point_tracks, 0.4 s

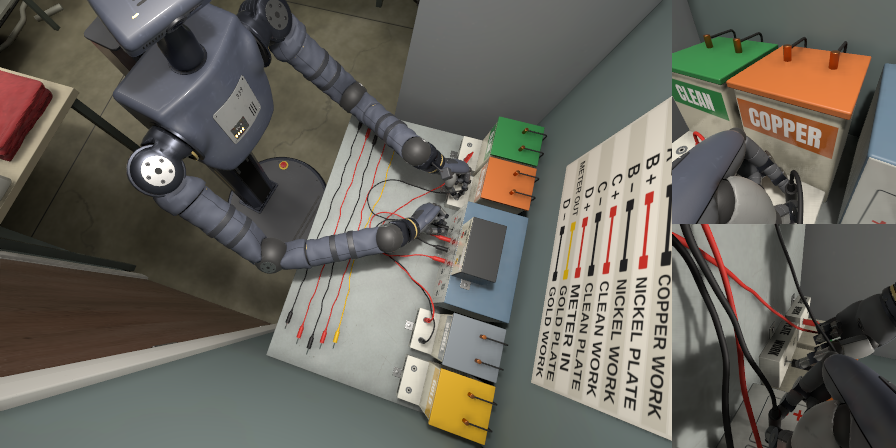R 311 5 928, 82 34 46, 26 -94 24, 1, tips 16 35 124, 16 57 126, 7 45 62, -10 43 56, -22 42 51. L 366 -93 948, 31 68 66, -89 45 -5, 0, tips 16 -37 124, 16 -59 126, 7 -45 63, -10 -43 56, -22 -42 51. Base. Camera 975, -5 -26 -97
0: (412.3, 209.9, 0.874)
1: (440.7, 228.2, 0.926)
2: (442.0, 221.3, 0.931)
3: (0.016, 0.035, 0.124)
4: (0.016, 0.057, 0.126)
5: (0.007, 0.045, 0.062)
6: (-0.010, 0.043, 0.056)
7: (-0.022, 0.042, 0.051)
10: (455.4, 158.9, 0.869)
11: (454.8, 193.3, 0.948)
12: (460.6, 190.3, 0.949)
13: (0.016, -0.037, 0.124)
14: (0.016, -0.059, 0.126)
15: (0.007, -0.045, 0.063)
16: (-0.010, -0.043, 0.056)
17: (-0.022, -0.042, 0.051)
base: (0.000, 0.000, 0.000)

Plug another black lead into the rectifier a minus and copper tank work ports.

0: (417.6, 211.7, 0.872)
1: (445.9, 229.8, 0.924)
2: (447.1, 223.3, 0.929)
3: (0.018, 0.055, 0.117)
4: (0.020, 0.037, 0.118)
6: (-0.011, 0.043, 0.056)
7: (-0.021, 0.041, 0.051)
10: (453.1, 161.9, 0.887)
11: (452.7, 195.4, 0.965)
12: (458.4, 192.4, 0.967)
13: (0.017, -0.058, 0.116)
14: (0.019, -0.038, 0.117)
17: (-0.021, -0.042, 0.051)
